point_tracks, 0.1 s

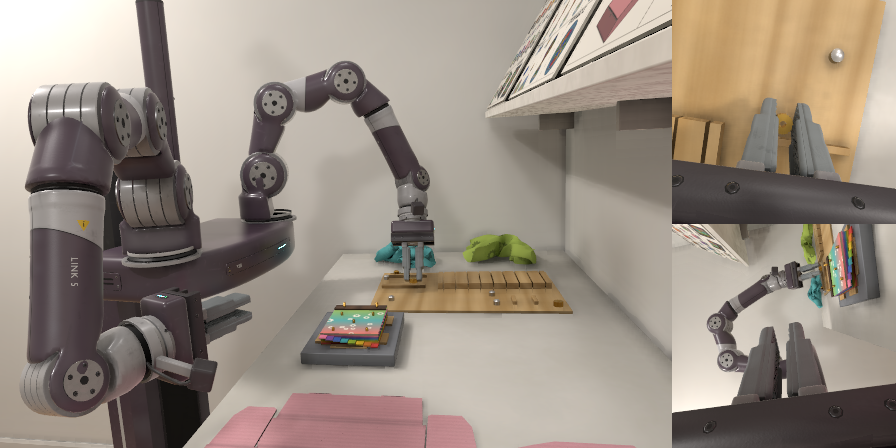R -127 109 684, 58 -18 79, 7 98 17, 12. L 172 115 1185, -3 97 -26, -98 2 21, 16. Base. Camera 356, -6 -98 -16
0: (157.2, 340.7, 0.590)
1: (235.0, 295.6, 0.682)
2: (237.5, 319.0, 0.687)
10: (411.8, 222.6, 1.216)
11: (404.0, 274.6, 1.189)
12: (420.3, 274.6, 1.182)
base: (0.000, 0.000, 0.000)

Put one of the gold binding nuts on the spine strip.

0: (156.6, 340.7, 0.590)
1: (234.5, 295.6, 0.682)
2: (237.0, 319.0, 0.687)
10: (405.0, 218.5, 1.174)
11: (400.3, 272.2, 1.145)
12: (409.6, 272.2, 1.141)
base: (0.000, 0.000, -0.001)
